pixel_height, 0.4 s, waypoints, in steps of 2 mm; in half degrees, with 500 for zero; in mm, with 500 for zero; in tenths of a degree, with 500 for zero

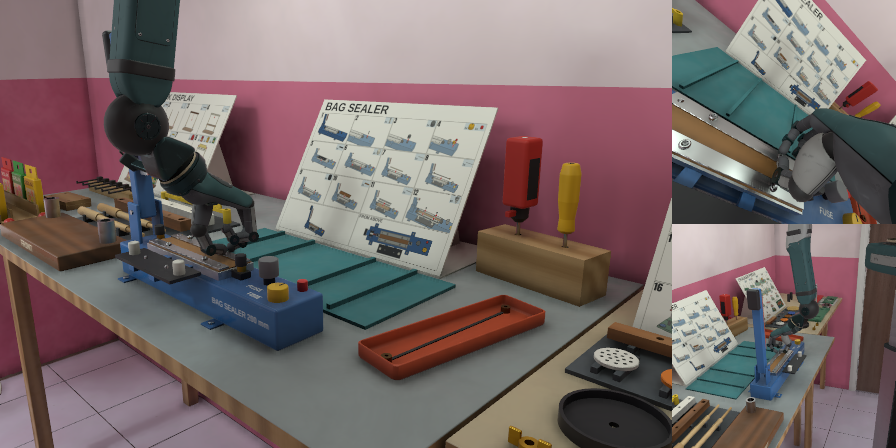R -161 269 816, 0 100 7, 82 -4 57, 0, tips 16 37 106, 21 55 108, 7 44 75. Base. Camera 1138, 0 26 96, 100 1 0

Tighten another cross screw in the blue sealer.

R228255434500500500503t498498499i502504499m500500500 B500500500
